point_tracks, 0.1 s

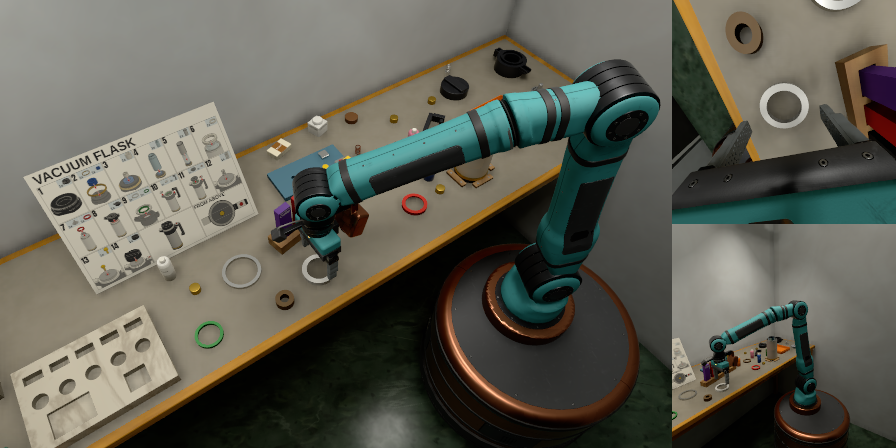R -39 76 1133, 0 59 80, -56 -67 49, 96. Camera 1017, 1 -60 -80
0: (316.3, 225.3, 1.037)
1: (332.1, 274.5, 1.105)
2: (304.4, 239.0, 1.162)

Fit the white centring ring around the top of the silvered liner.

0: (316.3, 226.6, 1.041)
1: (332.0, 275.5, 1.109)
2: (304.5, 240.2, 1.166)
